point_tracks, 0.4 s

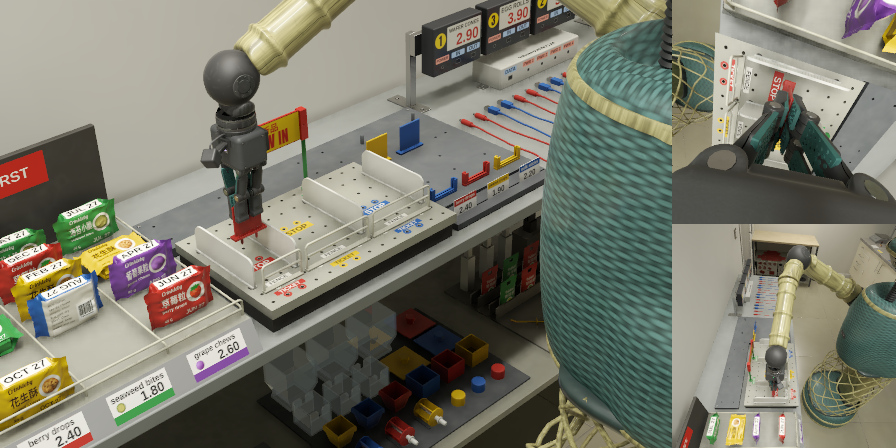R -149 -28 1707, 5 85 52, -65 -37 66, 3. Camera 975, -4 -85 -52
0: (237.6, 141.3, 1.644)
1: (248.9, 208.8, 1.699)
2: (240.5, 203.8, 1.714)

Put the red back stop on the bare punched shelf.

0: (240.6, 162.8, 1.664)
1: (250.8, 228.4, 1.720)
2: (243.6, 224.0, 1.733)
